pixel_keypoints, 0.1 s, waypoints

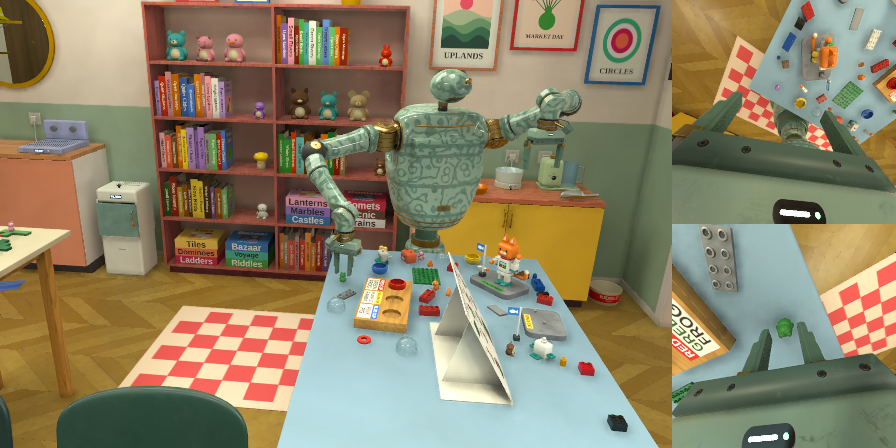R 25 165 1878, -3 94 33, -92 -16 37, 37. L 698 -201 1815, -2 95 33, -97 6 -23, 110. Base. Camera 1590, 2 -94 -33

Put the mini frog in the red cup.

R507520500511569502502566497 L708358500686411500720409500 B500500500
